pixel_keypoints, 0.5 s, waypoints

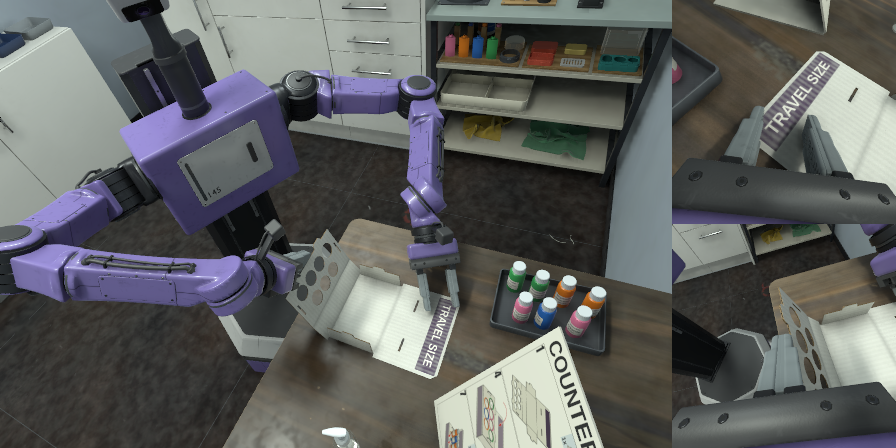R -66 69 828, 49 -12 86, 85 29 -44, 0. L 209 156 837, 16 99 -5, -98 16 9, 44. Base. Camera 777, -17 -65 -74

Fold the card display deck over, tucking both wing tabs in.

R468589442499561451510569447 L594531505587622507619615507 B500500500
